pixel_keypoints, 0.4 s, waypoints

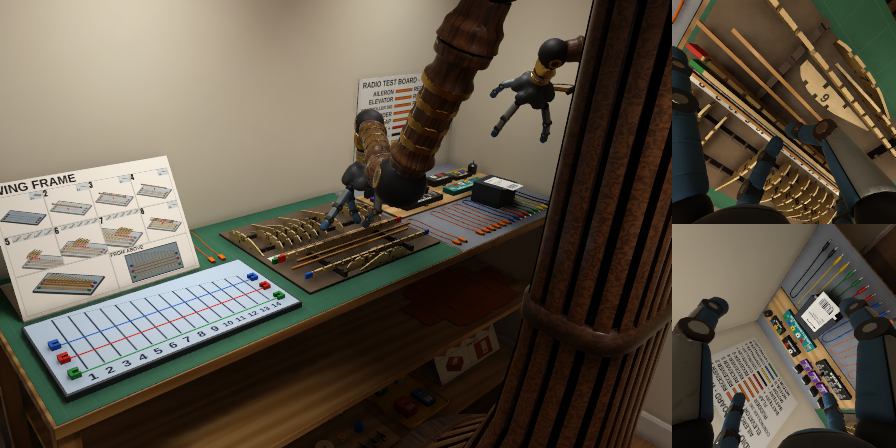R 588 -349 1844, -6 44 90, -77 55 -32, 195, tips 0 -110 179, 109 0 179, 0 109 179, -109 0 179. L 75 -12 1660, -5 91 40, 66 34 -67, 11, tips 0 16 179, 146 0 158, 0 -15 179, -145 0 159. Base. Camera 1483, 5 -91 -40

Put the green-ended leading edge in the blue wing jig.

R694301500t500500500i500500500m500500500r500500500 L528438502529499500520493504t500501500i500500500m500499500r498500499 B500500500
